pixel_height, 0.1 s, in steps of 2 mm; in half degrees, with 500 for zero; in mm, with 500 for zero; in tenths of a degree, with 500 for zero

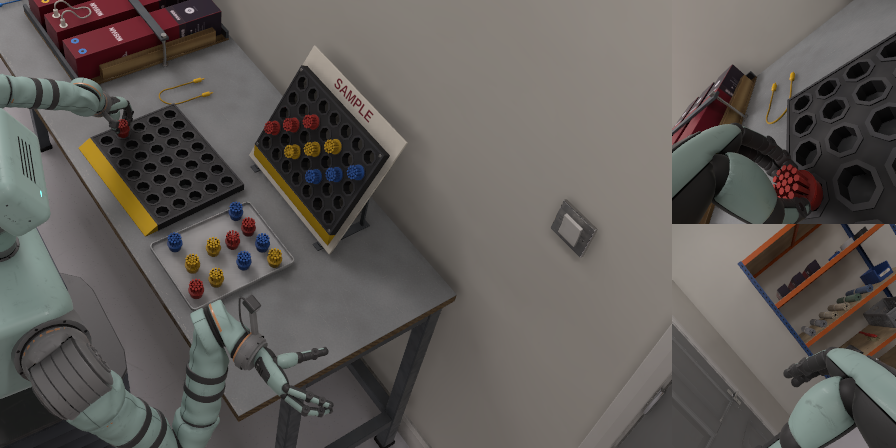R 116 1257 692, 99 8 7, 7 0 -100, 81, tips 13 -10 103, 18 89 104, 3 90 105. L -374 1641 1597, 4 100 2, -43 3 -90, 22, tips 13 -22 104, 20 -57 105, 5 -56 105. Base. Camera 2491, 8 78 63, 99 -11 0

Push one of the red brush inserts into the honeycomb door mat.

R323378617500500500500 L121127421500498500485t501485495i499507498m500509497 B500500500
